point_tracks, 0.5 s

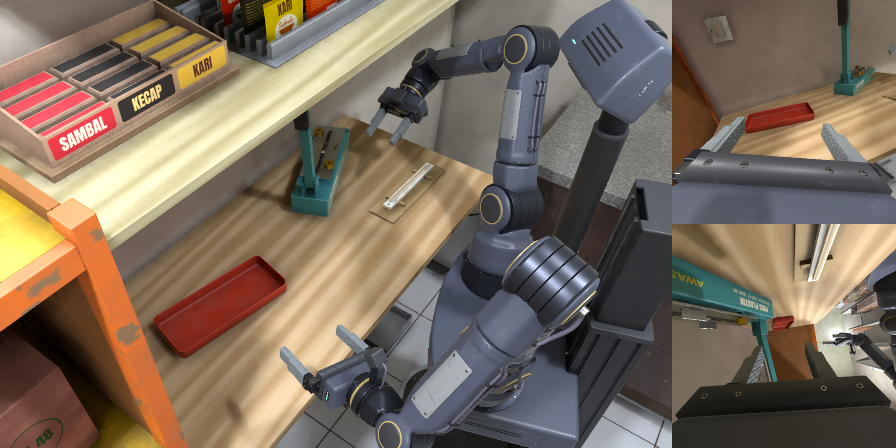R 113 -217 1417, -55 81 -21, 77 39 -50, 60. L -36 206 996, -62 -45 65, 77 -20 60, 110. Base. Camera 998, 0 -71 -70
0: (406.7, 96.6, 1.441)
1: (368.1, 129.1, 1.437)
2: (394.4, 139.4, 1.397)
10: (359.3, 387.0, 0.918)
11: (343.3, 331.0, 1.035)
12: (283.0, 355.5, 0.957)
base: (0.000, 0.000, 0.000)

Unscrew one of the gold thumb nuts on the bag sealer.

0: (356.9, 82.7, 1.463)
1: (337.7, 127.6, 1.475)
2: (354.8, 131.1, 1.465)
10: (359.0, 386.9, 0.919)
11: (343.1, 330.9, 1.035)
12: (282.8, 355.4, 0.957)
